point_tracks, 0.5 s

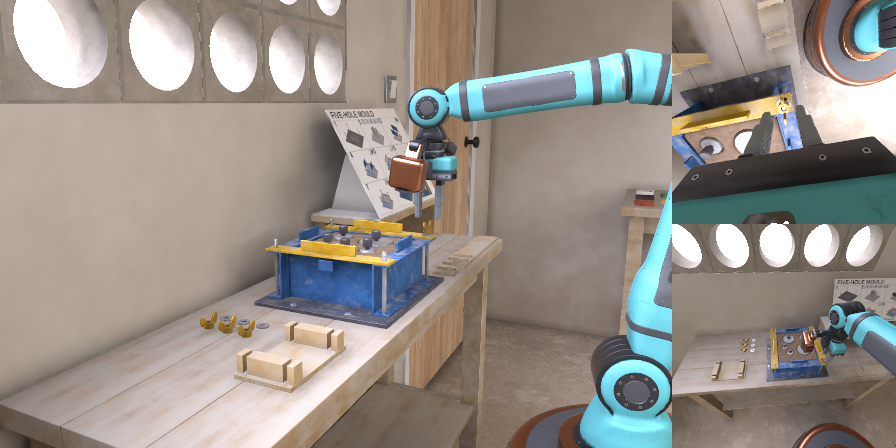R 200 -25 1273, 1 98 20, 88 8 -46, 33. Camera 385, -1 -98 -20
0: (428.3, 156.0, 1.250)
1: (415.7, 210.5, 1.285)
2: (439.0, 212.3, 1.261)

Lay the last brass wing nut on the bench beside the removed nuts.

0: (428.2, 169.0, 1.254)
1: (415.4, 223.0, 1.290)
2: (438.7, 225.0, 1.266)
